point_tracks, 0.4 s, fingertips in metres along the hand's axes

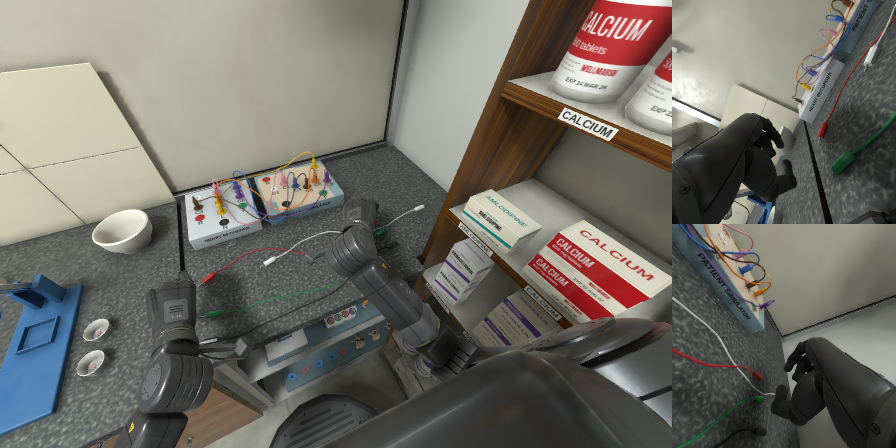R 77 -5 667, 44 19 88, -22 -93 31, 11, tips 17 28 107, 18 66 107, 6 43 75, -10 40 66, -21 39 60. L -332 157 543, -58 18 80, 8 98 -16, 9, tips 18 -30 107, 18 -64 108, 7 -43 74, -9 -40 67, -21 -39 60. Base. Camera 572, 0 -67 -74
0: (346.1, 210.3, 0.562)
1: (366.1, 226.6, 0.662)
2: (363.1, 215.5, 0.672)
3 thumb: (0.017, 0.028, 0.107)
4 index: (0.018, 0.066, 0.107)
5 middle: (0.006, 0.043, 0.075)
6 ring: (-0.010, 0.040, 0.066)
7 little: (-0.021, 0.039, 0.060)
10: (184.4, 300.5, 0.447)
11: (178.1, 304.2, 0.540)
12: (178.3, 290.0, 0.545)
13 thumb: (0.018, -0.030, 0.107)
14 index: (0.018, -0.064, 0.108)
15 middle: (0.007, -0.043, 0.074)
16 ring: (-0.009, -0.040, 0.067)
17 little: (-0.021, -0.039, 0.060)
base: (0.000, 0.000, 0.000)

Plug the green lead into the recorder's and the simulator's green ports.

0: (347.6, 210.7, 0.586)
1: (373.3, 229.0, 0.673)
2: (369.7, 218.7, 0.687)
7 little: (-0.021, 0.039, 0.059)
10: (210.7, 290.2, 0.471)
11: (189.6, 309.5, 0.541)
12: (189.5, 295.5, 0.551)
13 thumb: (0.018, -0.029, 0.106)
14 index: (0.017, -0.064, 0.108)
